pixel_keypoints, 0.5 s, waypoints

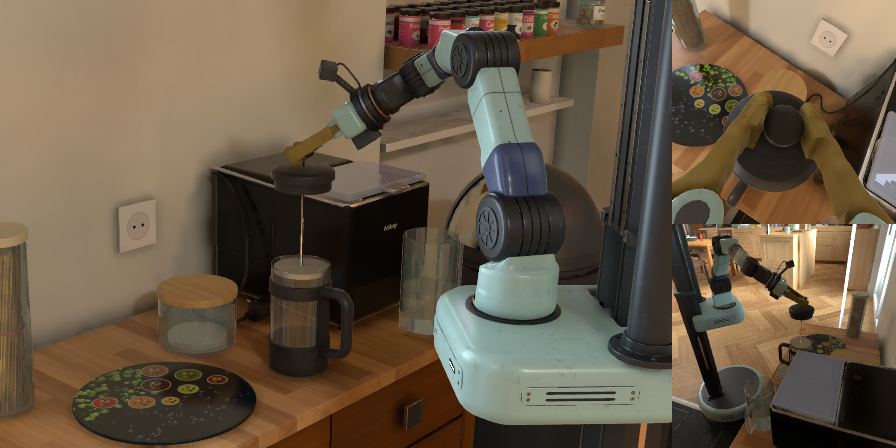R -54 -111 1643, -79 46 40, 30 -26 92, 23. Camera 1221, 3 -96 -29

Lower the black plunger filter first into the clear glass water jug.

R560282495497340513503337500
